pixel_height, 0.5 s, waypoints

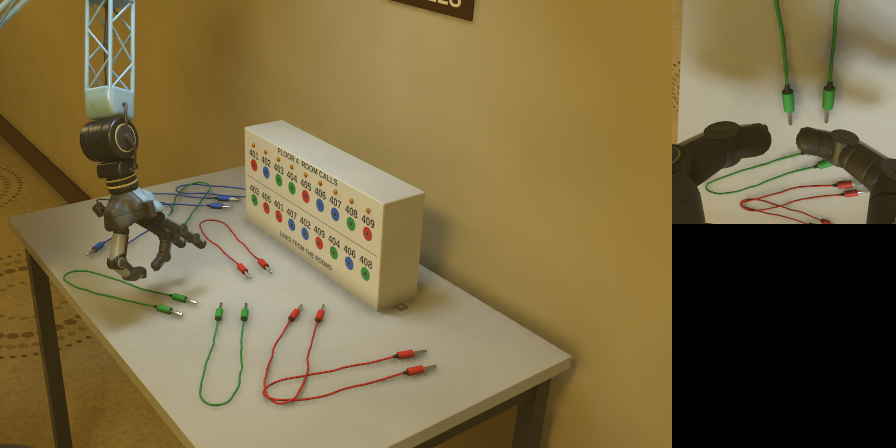R -351 799 1422, 24 96 -13, 55 -2 83, 19, tips 0 -23 158, 30 125 157, 0 20 160, -30 125 157. Base. Camera 888, 1 43 90, 100 -3 0

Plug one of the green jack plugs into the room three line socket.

R156307003502483500500t500500500i500500500m500500500r500500500 B500500500
